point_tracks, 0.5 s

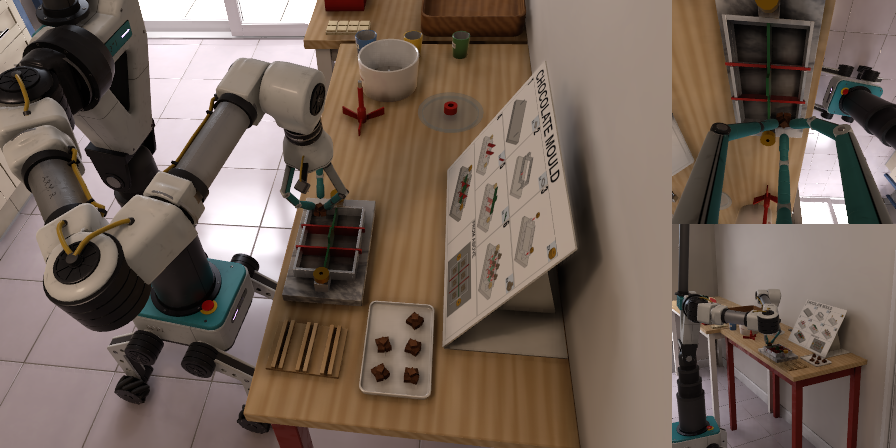R -30 -43 1095, 10 50 86, -83 -44 35, 19, tips 0 -16 199, 14 9 200, -12 7 199. Base. Camera 847, -8 -67 -74
0: (310.2, 162.0, 0.991)
1: (327.3, 204.4, 1.088)
2: (310.3, 195.5, 1.101)
3: (0.000, -0.016, 0.199)
4: (0.014, 0.009, 0.200)
5: (-0.012, 0.007, 0.199)
base: (0.000, 0.000, 0.000)

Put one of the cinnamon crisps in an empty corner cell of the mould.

0: (310.8, 167.0, 1.000)
1: (327.2, 208.1, 1.097)
2: (311.5, 199.9, 1.110)
3: (0.000, -0.015, 0.199)
4: (0.012, 0.006, 0.199)
5: (-0.013, 0.007, 0.199)
